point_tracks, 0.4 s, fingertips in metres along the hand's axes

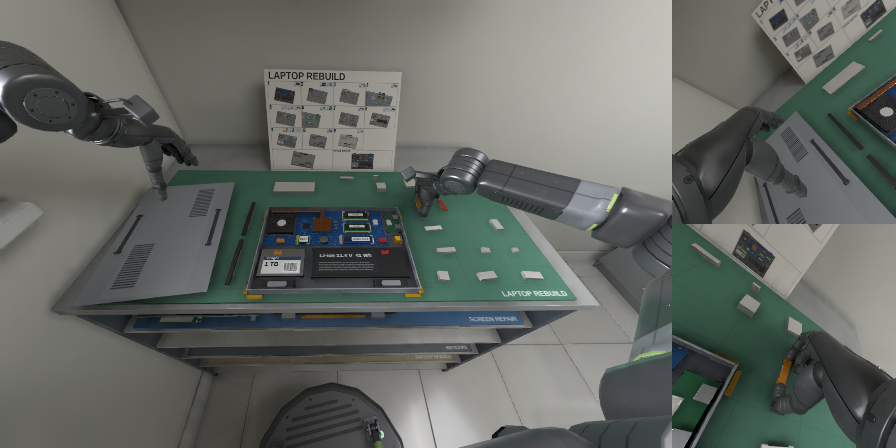R 242 -52 664, -3 67 74, 7 -74 67, 25, tips 16 19 107, 16 74 108, 6 44 74, -10 40 66, -22 39 60. L -330 -99 470, -3 67 74, -6 74 -67, 96, tips 15 12 123, 21 -106 124, 4 -106 125, -13 -107 122, -28 -104 102. Base. Head -11 41. Camera 461, 2 -67 -74
0: (431.0, 171.3, 0.575)
1: (418.4, 210.7, 0.649)
2: (415.7, 200.3, 0.679)
3 thumb: (0.016, 0.019, 0.107)
4 index: (0.016, 0.074, 0.108)
5 middle: (0.006, 0.044, 0.074)
6 ring: (-0.010, 0.040, 0.066)
7 little: (-0.022, 0.039, 0.060)
10: (141.7, 116.7, 0.380)
11: (160.7, 193.5, 0.431)
12: (190.5, 160.0, 0.508)
13 thumb: (0.015, 0.012, 0.123)
14 index: (0.021, -0.106, 0.124)
15 middle: (0.004, -0.106, 0.125)
16 ring: (-0.013, -0.107, 0.122)
17 little: (-0.028, -0.104, 0.102)
base: (0.000, 0.000, 0.000)
head: (-0.199, 0.722)

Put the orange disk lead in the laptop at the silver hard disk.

0: (431.0, 171.4, 0.575)
1: (417.9, 209.0, 0.655)
2: (416.2, 202.1, 0.674)
3 thumb: (0.017, 0.022, 0.105)
4 index: (0.017, 0.070, 0.106)
5 middle: (0.006, 0.044, 0.070)
6 ring: (-0.010, 0.040, 0.061)
7 little: (-0.021, 0.039, 0.057)
10: (141.8, 116.7, 0.380)
11: (160.8, 193.5, 0.431)
12: (190.6, 160.0, 0.508)
